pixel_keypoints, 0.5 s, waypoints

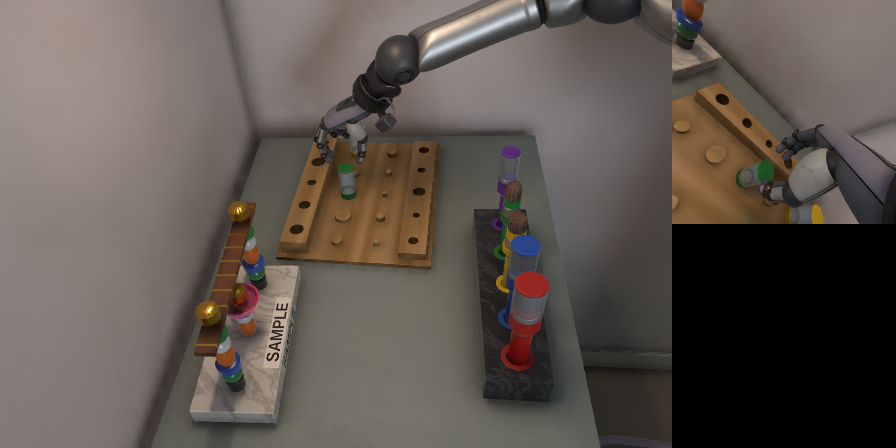R 14 -115 985, 10 72 69, -95 -13 28, 38, tips 13 14 104, 20 65 105, 5 65 105, -8 34 56. Base. Camera 687, -10 -72 -68

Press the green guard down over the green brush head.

R500307504525402503489396504t500500500i500500500m500500500r500500500 B500500500
